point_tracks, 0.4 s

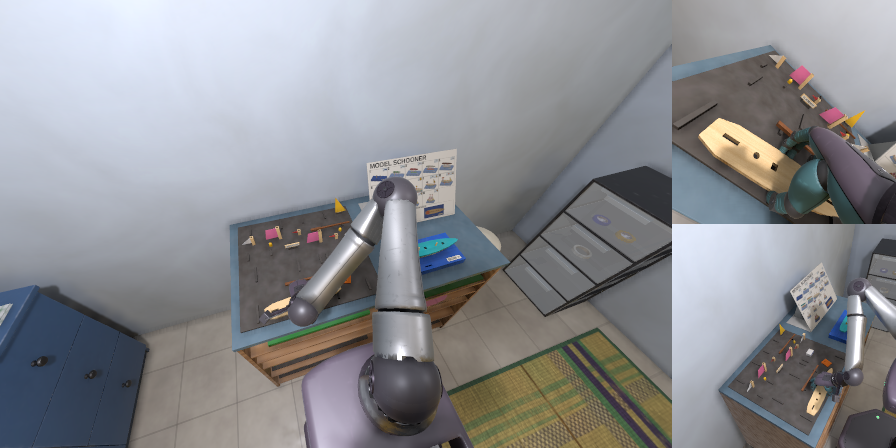R -123 267 815, 4 64 77, -31 -73 61, 54, tips 15 13 125, 24 82 125, 6 82 125, -10 41 66, -21 39 59. Base. Head -16 47. Camera 812, 0 -67 -74
0: (293.5, 285.4, 0.723)
1: (301.8, 310.6, 0.792)
2: (297.2, 290.8, 0.838)
3: (0.015, 0.013, 0.125)
4: (0.024, 0.082, 0.125)
5: (0.006, 0.082, 0.125)
6: (-0.010, 0.041, 0.066)
7: (-0.021, 0.039, 0.059)
base: (0.000, 0.000, 0.000)
head: (-0.278, 0.826)

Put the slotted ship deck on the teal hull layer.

0: (296.0, 279.7, 0.707)
1: (303.7, 303.6, 0.782)
2: (300.0, 288.2, 0.817)
3: (0.017, 0.041, 0.119)
4: (0.022, 0.065, 0.123)
5: (0.006, 0.066, 0.122)
6: (-0.010, 0.041, 0.061)
7: (-0.020, 0.039, 0.056)
